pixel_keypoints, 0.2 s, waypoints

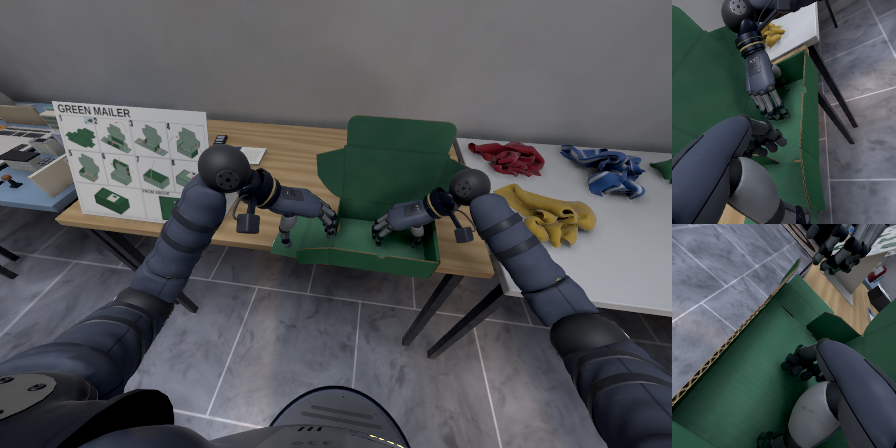R 156 49 631, -1 61 79, -99 -10 6, 76, tips 15 0 124, 21 91 126, 4 92 125, -13 93 121, -28 94 107. L -59 28 525, 3 65 75, -95 25 -18, 76, tips 15 -1 124, 21 -92 126, 4 -92 125, -13 -92 122, -28 -94 107. Base. Head 8 49. Camera 1302, 0 -66 -75

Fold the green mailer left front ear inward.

R569488522575534519541528517t500503500i500500500m500500500r500500500l500500500 L488467507471535503510519503t500499500i500500500m500500500r500500500l500500500 B500500500 E499500
